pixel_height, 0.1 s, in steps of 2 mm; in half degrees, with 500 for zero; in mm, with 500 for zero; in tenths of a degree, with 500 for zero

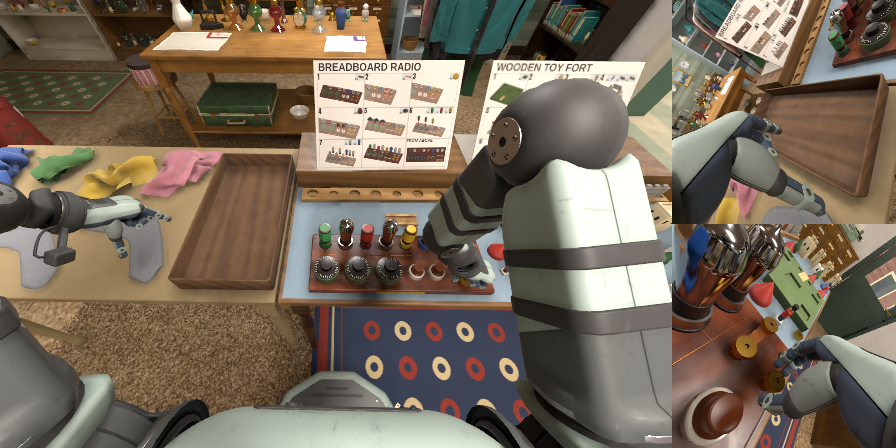R 320 585 262, 0 100 0, 100 0 2, 33, tips 13 17 105, 20 62 105, 5 62 105, -8 34 55. L -374 421 283, 0 100 0, -52 0 -86, 61, tips 12 11 103, 13 -89 104, 5 -36 62, -9 -34 55. Base. Camera 1396, 0 80 59, 100 -1 0

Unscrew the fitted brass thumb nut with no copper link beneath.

R463279405500533500501t500499500i500500500m500500500r500500499 L145234488500500500501t500500500i500499500m500500500r500500500 B500500500
